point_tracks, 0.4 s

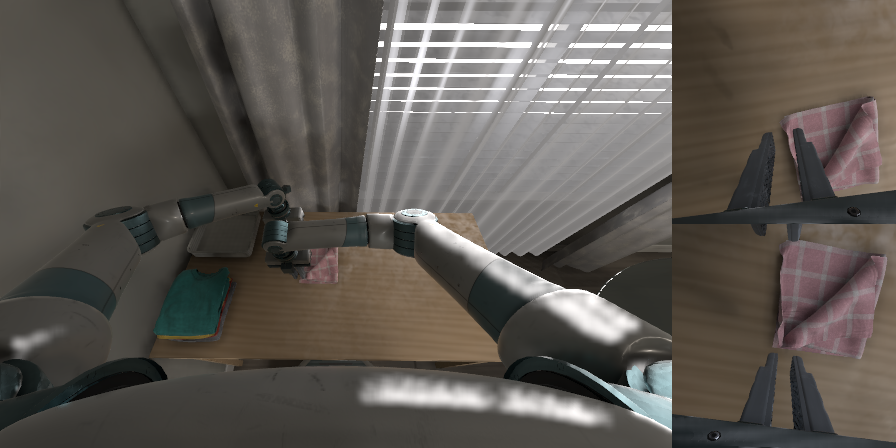R -129 178 788, 8 56 82, 100 -5 -7, 16. L -156 61 876, 15 59 79, 99 -6 -15, 23. Base. Head 0 54. Camera 1592, 0 -58 -82
0: (289.8, 259.1, 0.689)
1: (293.3, 273.9, 0.789)
2: (303.4, 273.5, 0.787)
10: (285.0, 220.3, 0.781)
11: (300.4, 238.5, 0.873)
12: (289.9, 239.0, 0.879)
base: (0.000, 0.000, 0.000)
head: (-0.002, 0.951)

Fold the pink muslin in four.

0: (321.6, 265.3, 0.644)
1: (318.4, 281.1, 0.742)
2: (330.4, 280.1, 0.742)
10: (291.7, 220.0, 0.765)
11: (307.1, 239.2, 0.855)
12: (295.2, 238.8, 0.865)
